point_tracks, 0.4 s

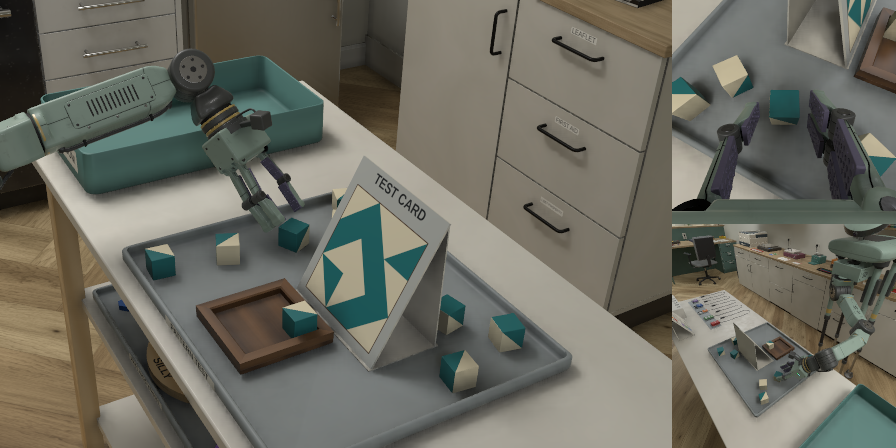R -84 -24 1466, 57 82 7, -54 43 -72, 52. Base. Camera 828, 4 -84 -53
0: (235.9, 142.9, 1.458)
1: (294.0, 197.6, 1.492)
2: (266.9, 217.2, 1.440)
base: (0.000, 0.000, 0.000)

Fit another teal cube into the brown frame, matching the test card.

0: (238.8, 156.3, 1.467)
1: (289.1, 215.9, 1.486)
2: (277.2, 224.7, 1.463)
